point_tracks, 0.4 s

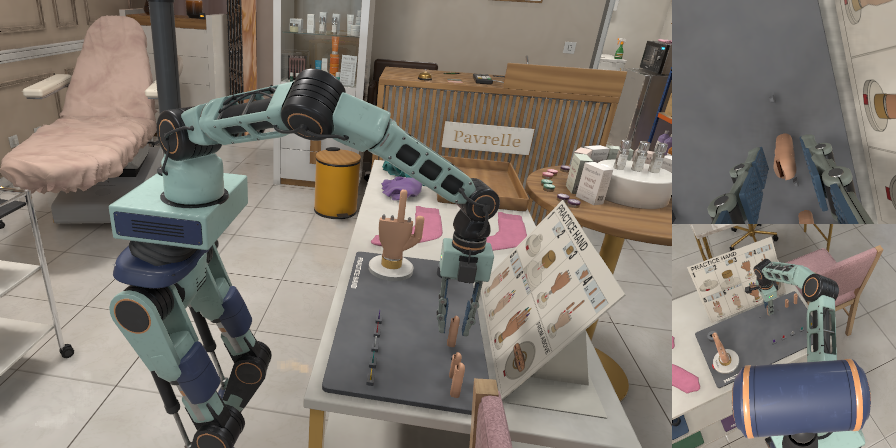R 250 209 1063, -5 91 41, 99 11 -12, 36. Base. Camera 693, 5 -90 -42
0: (462.4, 272.6, 1.014)
1: (440.2, 320.3, 1.067)
2: (467.1, 323.8, 1.060)
base: (0.000, 0.000, 0.000)

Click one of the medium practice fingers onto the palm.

0: (462.4, 272.6, 1.014)
1: (448.8, 321.5, 1.065)
2: (458.5, 322.7, 1.062)
